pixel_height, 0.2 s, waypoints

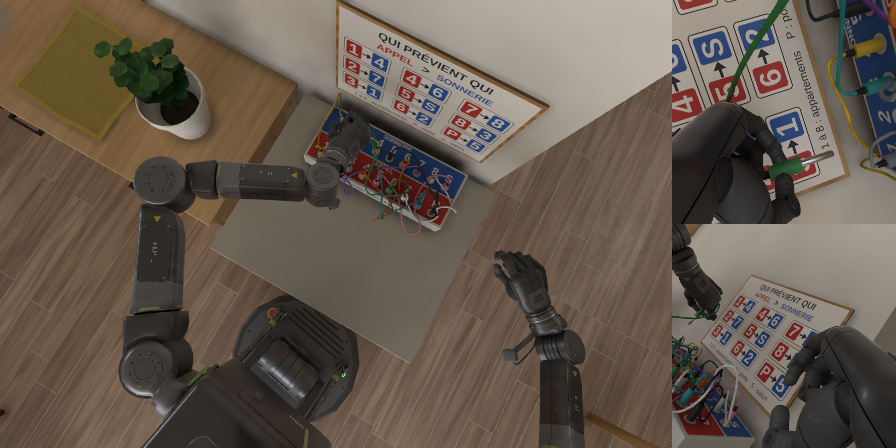R 362 852 55, -34 60 72, -27 -80 54, 10, tips 17 29 106, 18 65 108, 6 43 74, -10 41 66, -21 39 60. L 23 852 386, -27 46 85, -96 -1 -30, 0, tips 17 -36 105, 19 -58 107, 6 -45 63, -10 -44 55, -22 -42 50. Base. Camera 1050, 0 99 15, 100 0 0

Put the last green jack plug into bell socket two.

R494257197500500500501t500500500i499500500m500500500r500500500l499500500 L345115194505497501499t503482490i503518489m500500498r500500500l500500500 B500500500
